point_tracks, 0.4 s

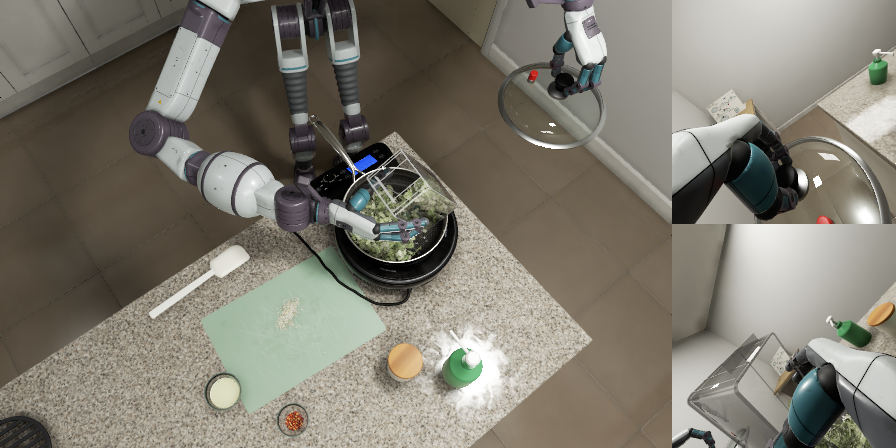R 151 -56 1232, 87 -47 14, 49 80 -36, 119, tips 21 -15 151, 29 131 153, 5 119 156. L 532 -334 1282, 1 42 91, -56 -75 35, 32, tips 22 -29 153, 34 -82 154, 9 -81 154. Base. Camera 2250, 0 -42 -91
0: (356.1, 223.3, 1.215)
1: (386.7, 174.0, 1.257)
2: (419.9, 222.9, 1.207)
3: (0.021, -0.015, 0.151)
4: (0.029, 0.131, 0.153)
5: (0.005, 0.119, 0.156)
10: (586.2, 40.7, 1.173)
11: (557.5, 70.8, 1.291)
12: (573.5, 85.6, 1.273)
13: (0.022, -0.029, 0.153)
14: (0.034, -0.082, 0.154)
15: (0.009, -0.081, 0.154)
base: (0.000, 0.000, 0.000)

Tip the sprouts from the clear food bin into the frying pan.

0: (356.0, 221.2, 1.229)
1: (388.3, 173.5, 1.260)
2: (417.6, 217.4, 1.216)
3: (0.022, 0.013, 0.156)
4: (0.028, 0.104, 0.159)
5: (0.007, 0.101, 0.156)
10: (586.3, 39.5, 1.171)
11: (559.8, 71.9, 1.286)
12: (571.2, 82.4, 1.273)
13: (0.025, -0.061, 0.143)
14: (0.031, -0.063, 0.148)
15: (0.008, -0.067, 0.149)
